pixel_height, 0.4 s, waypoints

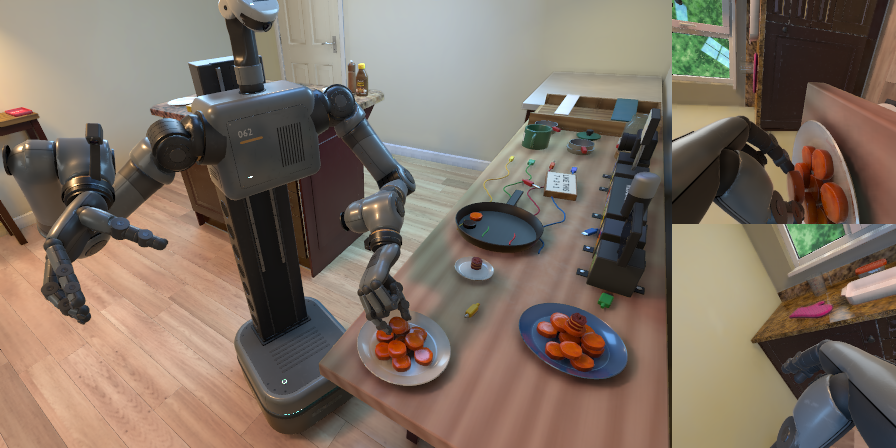R -299 284 359, 79 46 -40, -49 9 -87, 96, tips 17 -13 122, 29 106 123, 6 107 125, -18 107 121. L 78 521 467, 44 69 -58, 71 12 69, 17, tips 16 -22 124, 25 -68 125, 6 -44 68, -13 -41 61. Camera 576, -4 54 84, 100 7 0

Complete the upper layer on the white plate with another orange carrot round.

R119270292 L395321050500500500485t501495500i500504499m500500501r500500500
